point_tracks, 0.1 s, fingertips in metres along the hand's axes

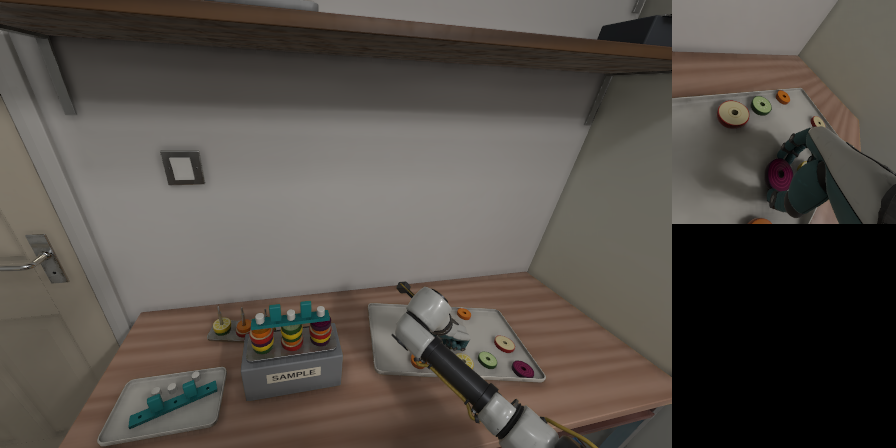R 279 331 714, -4 90 44, 89 -17 43, 42, tips 15 17 125, 24 74 126, 6 75 126, -10 41 66, -22 40 59. Base. Camera 623, 4 -90 -44
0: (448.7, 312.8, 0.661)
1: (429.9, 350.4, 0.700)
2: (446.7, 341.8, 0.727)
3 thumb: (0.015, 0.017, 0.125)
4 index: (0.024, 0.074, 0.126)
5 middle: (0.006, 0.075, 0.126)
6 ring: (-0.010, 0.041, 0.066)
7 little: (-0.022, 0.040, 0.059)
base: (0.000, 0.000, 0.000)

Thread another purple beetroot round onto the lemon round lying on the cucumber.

0: (449.4, 309.1, 0.656)
1: (432.4, 346.2, 0.699)
2: (445.4, 339.7, 0.719)
3 thumb: (0.015, 0.019, 0.124)
4 index: (0.024, 0.073, 0.125)
5 middle: (0.006, 0.073, 0.125)
7 little: (-0.021, 0.040, 0.059)
